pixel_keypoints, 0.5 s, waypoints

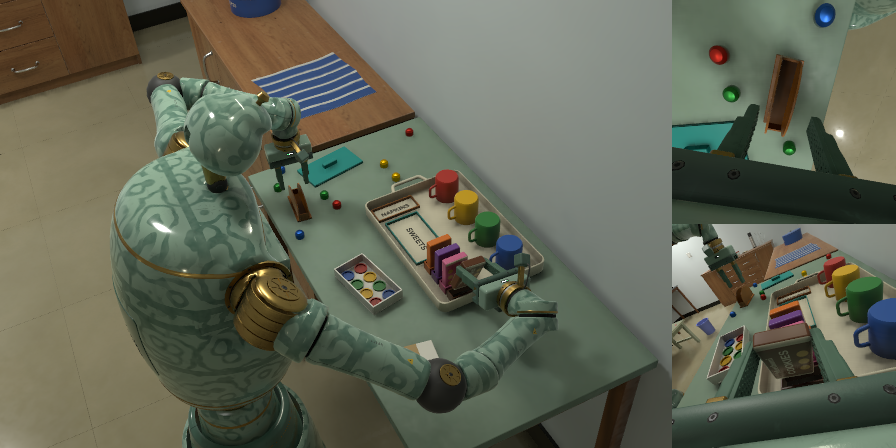R 297 95 1624, -44 -40 80, 89 -25 37, 55. L -109 -110 1942, 10 73 67, -95 27 -15, 53. Base. Camera 2110, -10 -73 -67

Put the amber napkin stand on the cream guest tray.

R670613507623579507649566505 L453393511446454511473443511 B500500500
